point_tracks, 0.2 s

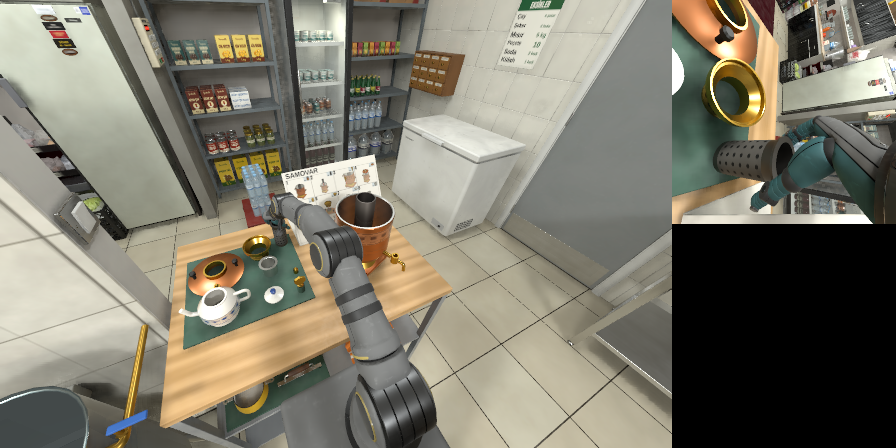R -226 2 888, 18 41 89, -92 -25 30, 77, tips 13 -6 105, 17 83 106, 3 85 105. Base. Camera 1559, 0 -75 -66
0: (262.7, 209.0, 0.781)
1: (287.7, 226.6, 0.873)
2: (266.5, 220.4, 0.902)
3: (0.013, -0.006, 0.105)
4: (0.017, 0.083, 0.106)
5: (0.003, 0.085, 0.105)
base: (0.000, 0.000, 0.000)

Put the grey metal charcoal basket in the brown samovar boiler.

0: (262.8, 209.6, 0.782)
1: (287.6, 227.1, 0.875)
2: (266.5, 220.9, 0.904)
4: (0.018, 0.084, 0.106)
5: (0.003, 0.086, 0.105)
